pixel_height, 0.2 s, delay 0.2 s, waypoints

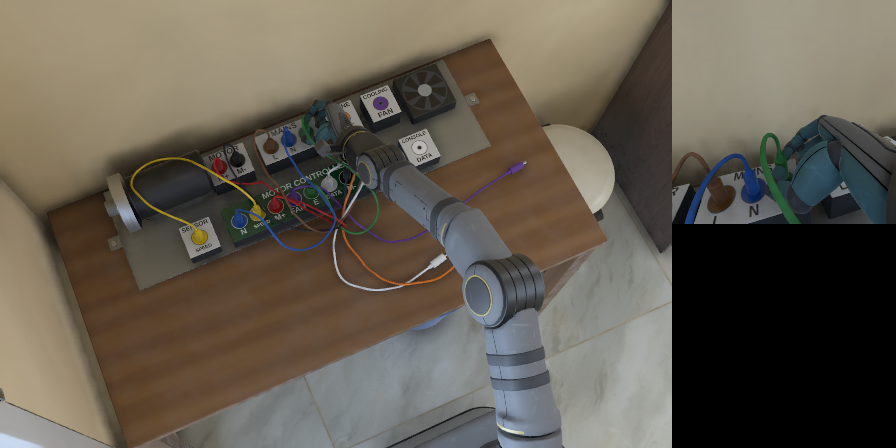R -70 1354 692, -75 65 13, 16 -1 99, 3, tips 14 27 90, 16 48 92, 5 38 53. Base. Camera 1424, -1 94 35, 100 1 0

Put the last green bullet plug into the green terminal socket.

R303127062500500500497t501506497i501493496m500499501 B500499500
